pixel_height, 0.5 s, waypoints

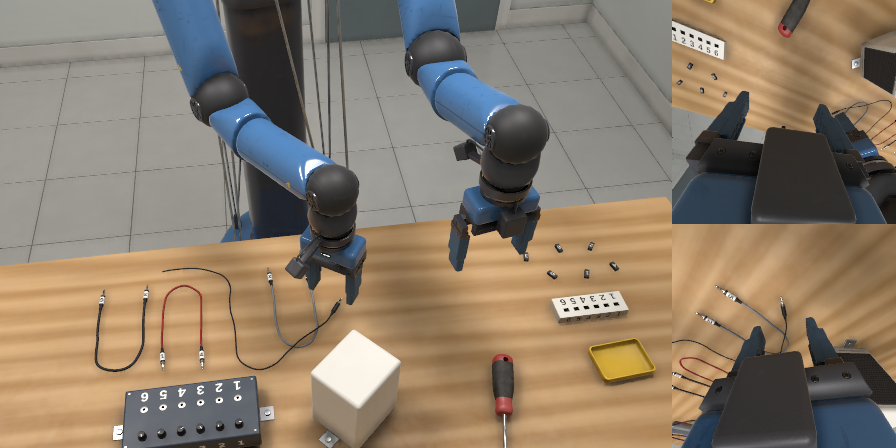R -3 913 722, 0 100 0, 90 0 -45, 60. L 228 779 684, 0 100 0, -95 0 -32, 94. Camera 982, 0 73 69, 100 0 0

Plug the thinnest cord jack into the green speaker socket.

R333307011500501501466 L487250202
